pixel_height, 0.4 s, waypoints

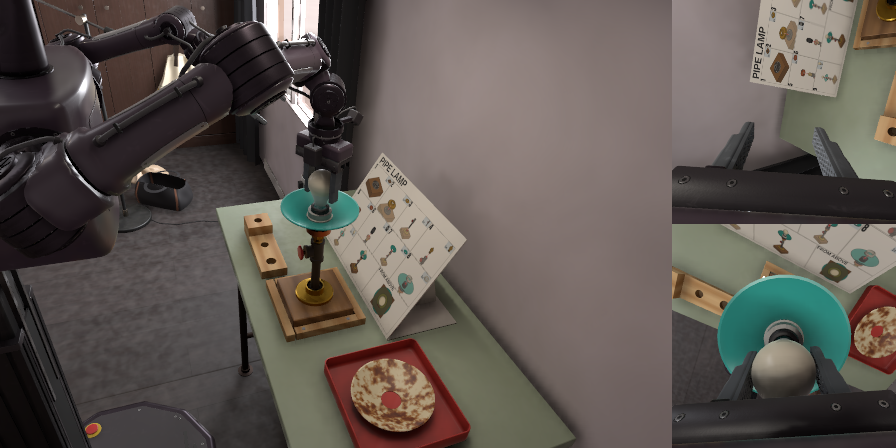R 7 515 868, 0 100 0, 78 0 -63, 56. L -128 455 1155, 76 65 7, -60 74 -32, 64. Base. Camera 846, 4 57 82, 100 -7 0

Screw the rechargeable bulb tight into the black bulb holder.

R321190331499602499494 L271108391 B500501500
